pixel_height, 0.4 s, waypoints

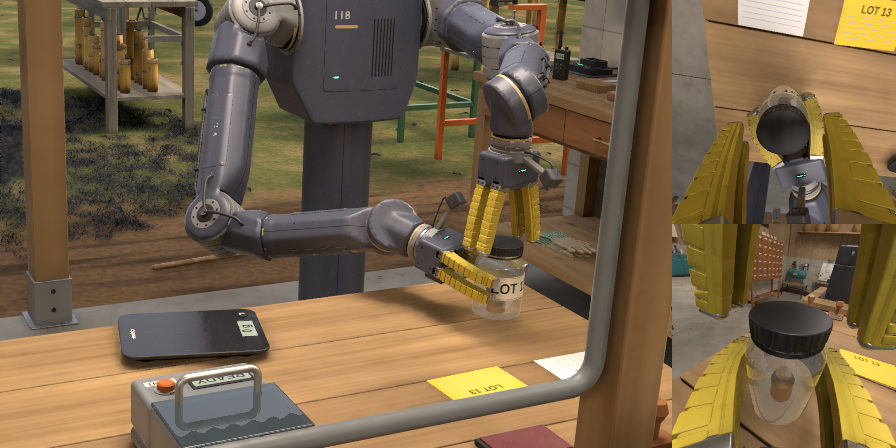R 302 610 1693, 77 17 -61, -62 0 -78, 74. L 289 547 1703, 0 100 1, -76 0 -66, 92. Camera 693, 1 29 96, 100 -4 0

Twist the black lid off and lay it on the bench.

R506282084500500500483 L500245143500500500460
